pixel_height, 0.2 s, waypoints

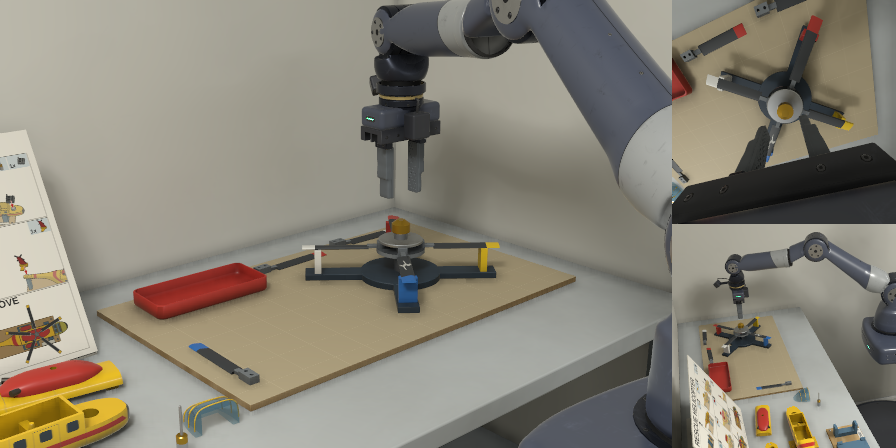R 92 384 1363, 1 100 -1, 80 0 60, 42. Base. Camera 533, 0 31 95, 100 1 0

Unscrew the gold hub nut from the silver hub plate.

R399189143501503501500 B500500500
